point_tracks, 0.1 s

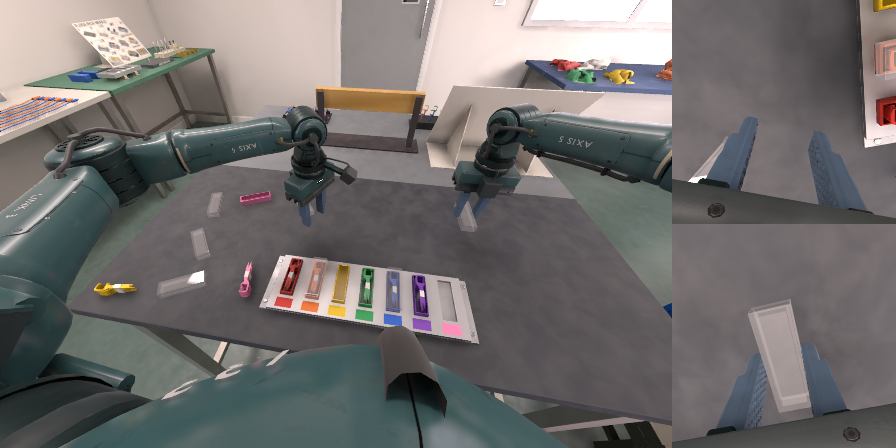R 311 -29 573, 0 70 71, 99 12 -11, 30. L -53 -23 573, 0 70 72, -57 59 -57, 44. Base. Head 13 46. Camera 469, 0 -70 -72
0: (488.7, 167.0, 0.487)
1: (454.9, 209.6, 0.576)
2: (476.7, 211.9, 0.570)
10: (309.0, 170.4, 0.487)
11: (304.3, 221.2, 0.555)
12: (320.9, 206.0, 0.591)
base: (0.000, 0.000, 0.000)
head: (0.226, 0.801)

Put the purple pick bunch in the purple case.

0: (488.7, 167.0, 0.487)
1: (456.8, 209.8, 0.575)
2: (474.7, 211.7, 0.571)
10: (288.9, 160.3, 0.513)
11: (289.4, 211.1, 0.578)
12: (300.2, 195.1, 0.620)
